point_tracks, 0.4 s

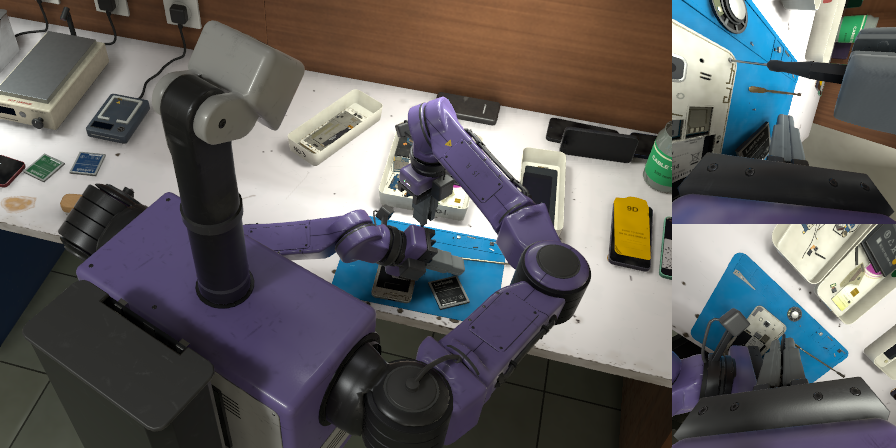R 157 -18 1444, 0 66 75, 79 -46 40, 7. L 214 74 1445, 88 26 40, 47 -54 -69, 0. Base. Camera 1165, 0 -66 -75
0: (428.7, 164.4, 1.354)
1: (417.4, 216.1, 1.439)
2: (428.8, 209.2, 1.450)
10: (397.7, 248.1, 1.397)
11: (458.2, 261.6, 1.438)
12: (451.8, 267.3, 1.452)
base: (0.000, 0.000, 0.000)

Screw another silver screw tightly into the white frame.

0: (428.0, 164.9, 1.355)
1: (417.2, 211.4, 1.448)
2: (427.8, 214.8, 1.443)
10: (397.9, 248.0, 1.398)
11: (458.4, 261.6, 1.438)
12: (452.0, 267.2, 1.452)
base: (0.000, 0.000, -0.001)
